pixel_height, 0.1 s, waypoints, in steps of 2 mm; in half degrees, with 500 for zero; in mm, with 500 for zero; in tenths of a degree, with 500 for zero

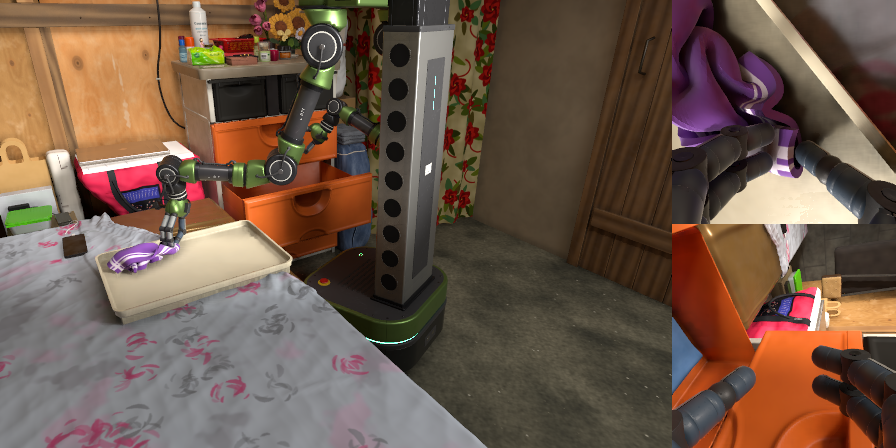R -185 486 1885, -94 31 -15, -30 -95 -5, 39, tips 0 -29 145, 12 28 146, -12 27 146. L -531 669 1333, -14 87 -48, 24 50 84, 15, tips 0 17 146, 12 -15 147, -12 -15 147. Base. Camera 1192, 0 41 91, 100 0 0

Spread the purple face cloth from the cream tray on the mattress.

R291142353499501499501t500500500i500500500m500500500 L171242260499499501485t500492500i500509500m500509500 B500500499
